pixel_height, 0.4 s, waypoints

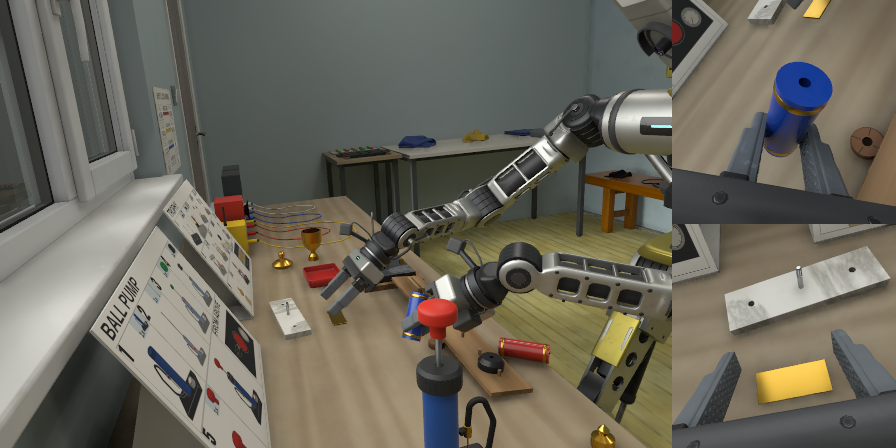R -46 422 980, -75 64 -15, -20 0 98, 80. L 106 395 782, -70 60 39, 71 51 49, 29. Base. Camera 463, -2 25 97, 100 8 0

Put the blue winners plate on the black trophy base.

L408334054527479489472
